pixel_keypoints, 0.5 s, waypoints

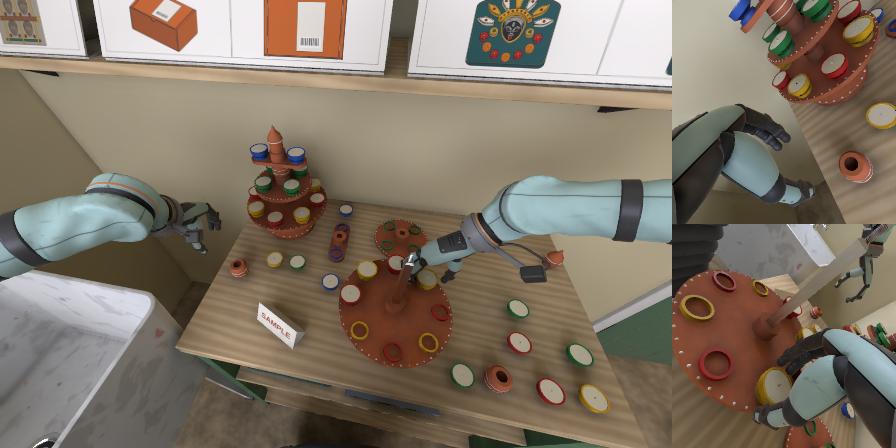R 171 101 481, 1 67 74, -100 -3 5, 49, tips 12 8 105, 18 70 106, 3 70 105. L -258 27 528, 1 67 74, -5 74 -67, 49, tips 13 -9 104, 18 -70 106, 3 -70 105. Base. Camera 1290, -1 -67 -74

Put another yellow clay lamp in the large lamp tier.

R592504412599566437556560452t500500500i500500500m500500500 L347452501367536504380502496t500500500i500501500m500501500 B501500501
